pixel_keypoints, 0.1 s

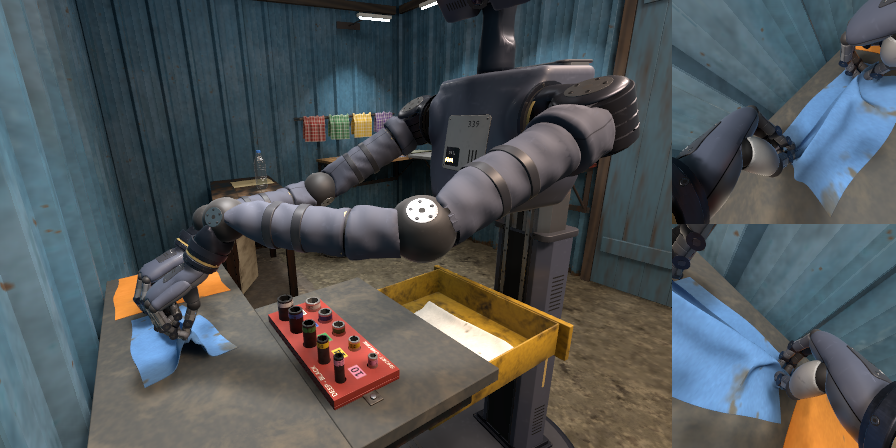R -385 187 773, -13 97 18, -75 2 -66, 1, tips 17 42 122, 23 60 125, 6 57 125, -10 42 58, -22 41 52. L -274 189 620, 5 95 29, 94 -14 30, 0, tips 18 -38 124, 23 -50 126, 5 -38 120, -10 -43 56, -22 -42 51. Base. Camera 1207, -5 -95 -29

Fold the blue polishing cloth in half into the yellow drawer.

R325548501333625510312630491t498484502i501506501m500510501r500499507l500499504 L330566500t500482493i497513495m500501499r500500500l501501501 B500500500
